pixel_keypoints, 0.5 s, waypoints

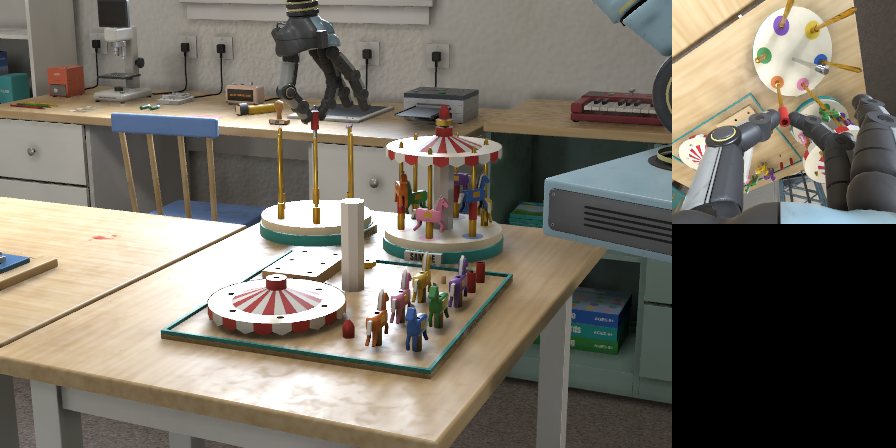R -42 -214 2009, 10 95 30, 82 -25 51, 8, tips 0 -17 175, 30 97 176, 0 15 177, -30 95 175. Base. Camera 575, -1 -97 -26

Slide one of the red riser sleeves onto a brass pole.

R471307512473401512482398510t500511496i500500500m500485493r500500500 B500500500
